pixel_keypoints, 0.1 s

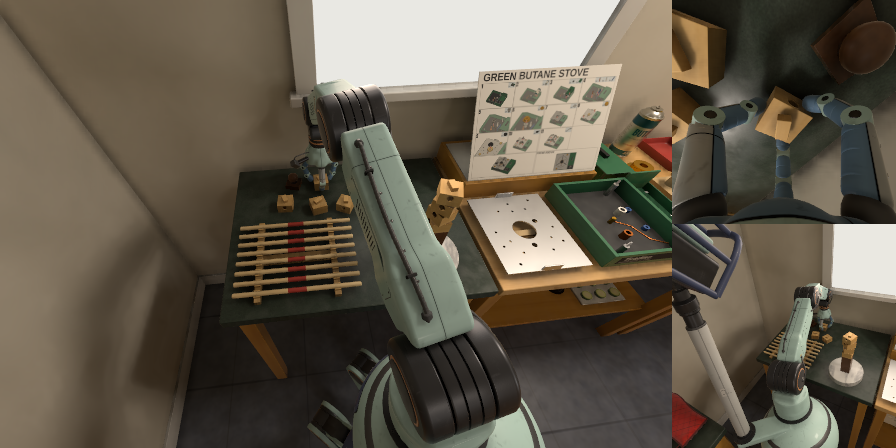R -50 -145 965, -1 63 78, -15 -77 62, 48, tips 0 -31 145, 29 15 146, -29 15 146. Base. Head -52 51. Camera 682, 0 -63 -78

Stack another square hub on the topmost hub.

R483389496485441501483425492t500503499i492497498m508496498 B500500500
